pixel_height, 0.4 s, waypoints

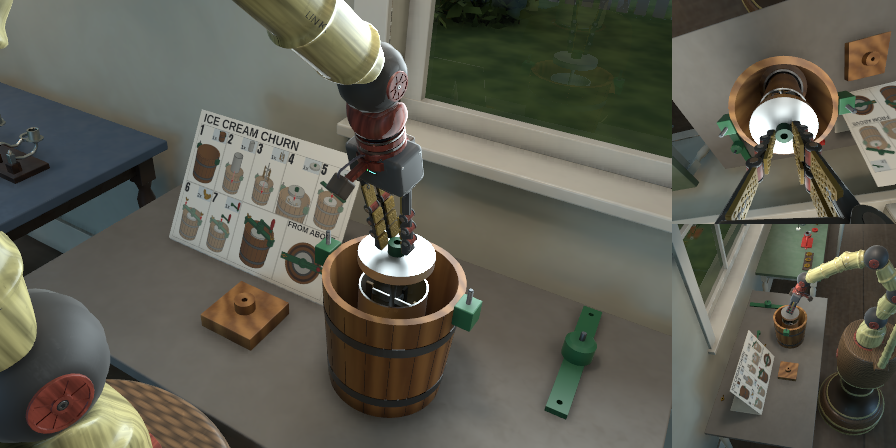R 100 514 723, 19 96 20, -72 0 69, 26. Base. Camera 809, 1 56 83, 100 -2 0

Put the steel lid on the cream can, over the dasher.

R394248273499500500474 B500500500
